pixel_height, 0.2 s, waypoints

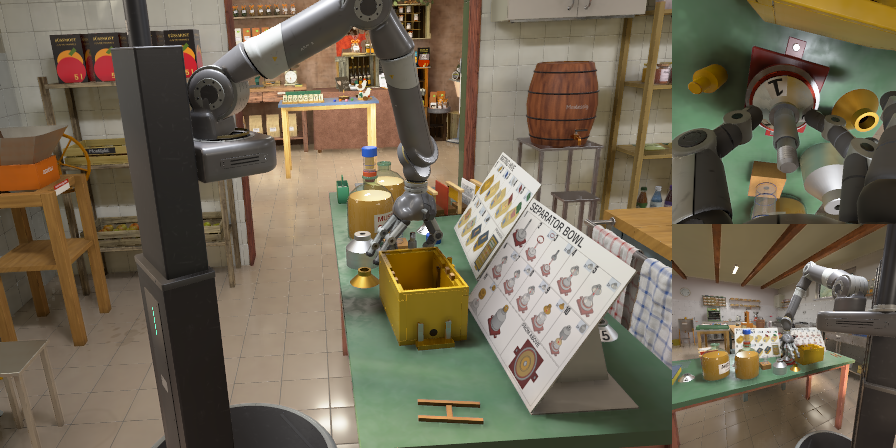R 186 553 1357, -4 100 0, -97 -4 -25, 49, tips 0 -37 175, 30 110 168, 0 35 178, -30 110 168. Base. Camera 629, -1 32 95, 100 4 0

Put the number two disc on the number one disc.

R411252077500501499501t500499500i500512491m500500500r500512491 B500500500
